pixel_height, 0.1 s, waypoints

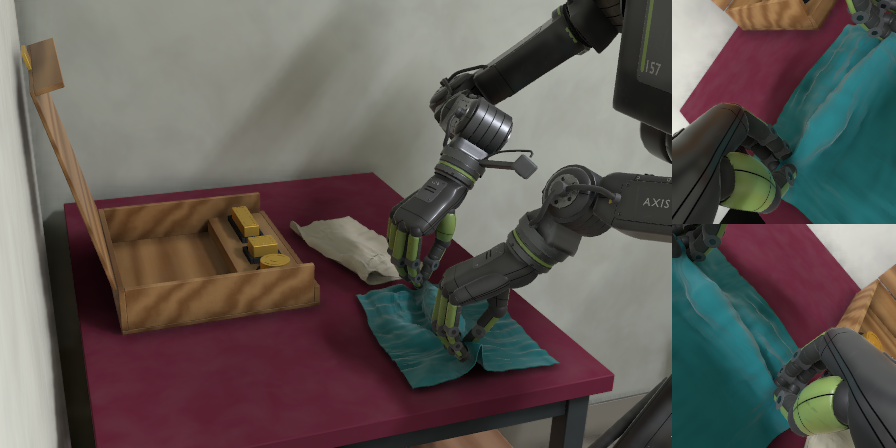R 128 510 1073, -1 100 0, -82 -1 -57, 0, tips 16 50 119, 19 60 126, 4 56 125, -12 52 122, -28 54 109. L 164 510 889, -1 100 0, 98 1 -19, 0, tips 17 -48 120, 20 -61 126, 4 -55 124, -12 -53 122, -28 -55 109. Base. Camera 546, 0 37 93, 100 -1 0

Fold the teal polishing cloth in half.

R423269045500500500500t504521488i500479491m501491496r500500500l500499500 L469334046501499500500t502478488i499524490m501507497r500501500l500502500 B500500500
